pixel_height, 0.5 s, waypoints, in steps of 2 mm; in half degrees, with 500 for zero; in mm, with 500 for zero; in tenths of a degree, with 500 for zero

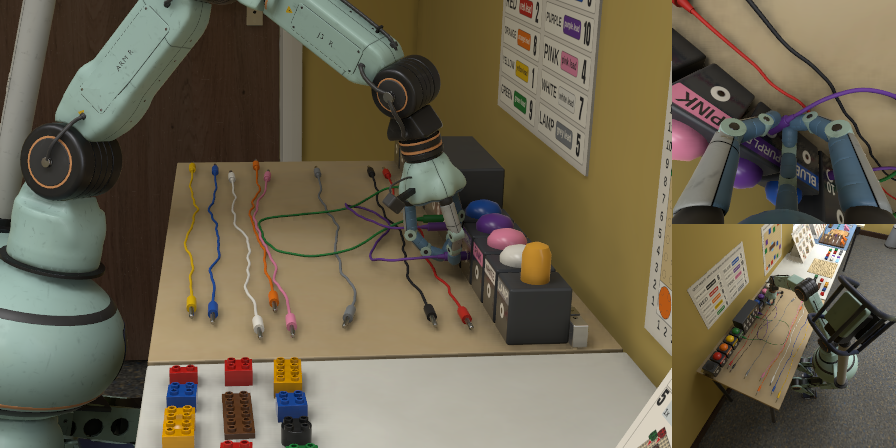R 170 512 1530, 28 96 2, -34 8 94, 8, tips 0 -13 147, 9 10 143, -2 9 141. Base. Camera 1292, 0 29 96, 100 -1 0

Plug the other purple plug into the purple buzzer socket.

R447250391500500495506t500495500i503502501m497502500 B500500500
